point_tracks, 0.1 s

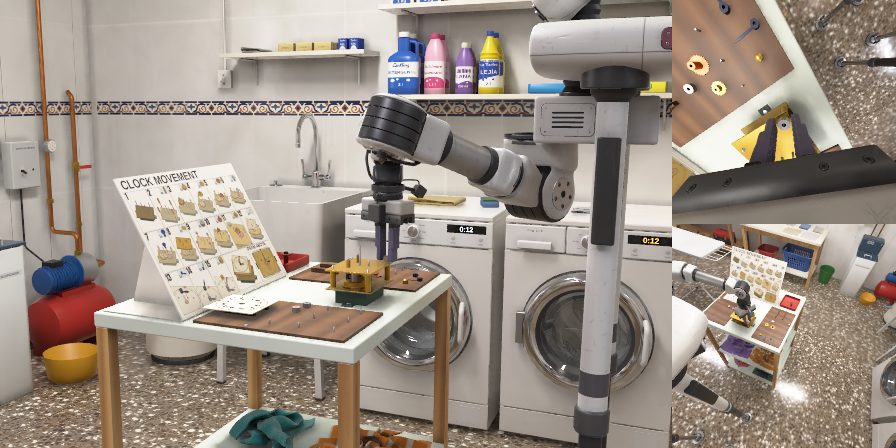R 108 66 1627, 0 99 15, 71 11 -69, 21. Base. Camera 403, 0 -99 -16
0: (386.8, 198.1, 1.609)
1: (378.7, 252.8, 1.641)
2: (393.4, 255.5, 1.612)
base: (0.000, 0.000, 0.000)

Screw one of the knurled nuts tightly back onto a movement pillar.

0: (386.6, 198.1, 1.609)
1: (381.5, 253.7, 1.631)
2: (390.4, 254.5, 1.622)
